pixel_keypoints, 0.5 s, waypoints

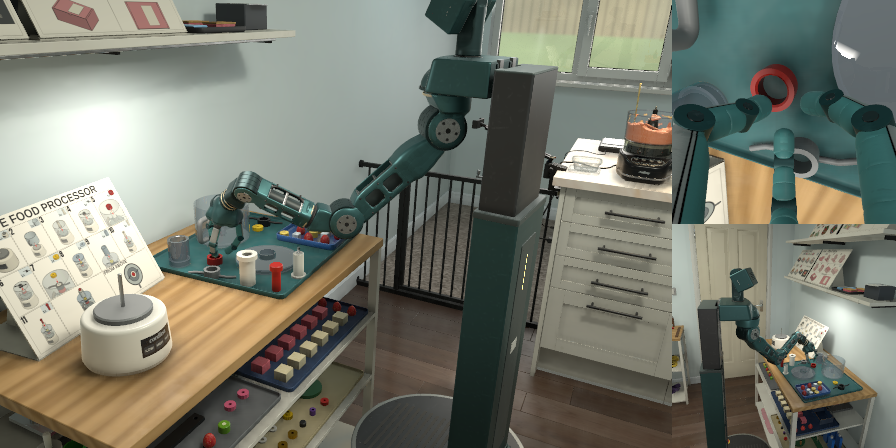R -326 67 1632, -24 85 47, 69 49 -54, 28, tips 0 -20 152, 21 12 154, -19 11 153. Base. Camera 699, 2 -94 -35

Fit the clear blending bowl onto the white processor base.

R388454489378506488386516491t500500500i497499499m500500500 B500500500
